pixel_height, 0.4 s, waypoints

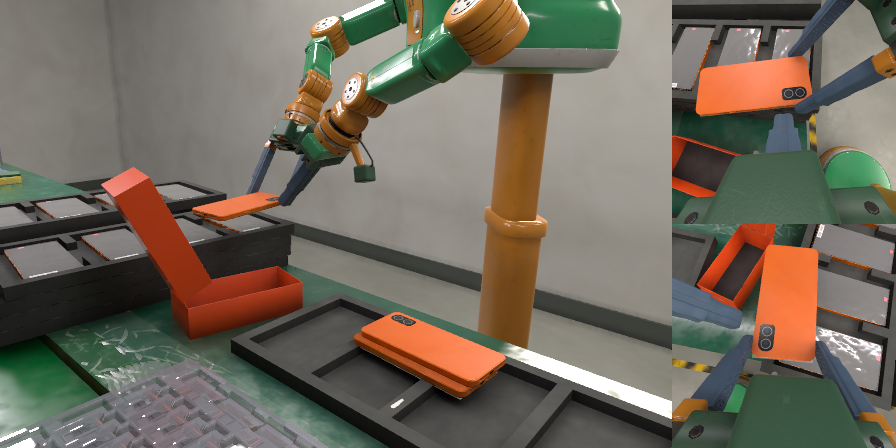R -117 200 892, -34 81 -48, -81 0 58, 75. L -80 192 831, -54 75 39, 60 2 80, 0. Camera 331, 0 27 96, 100 -1 0

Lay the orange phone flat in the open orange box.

R269193132499500500490 L288190153498511500548
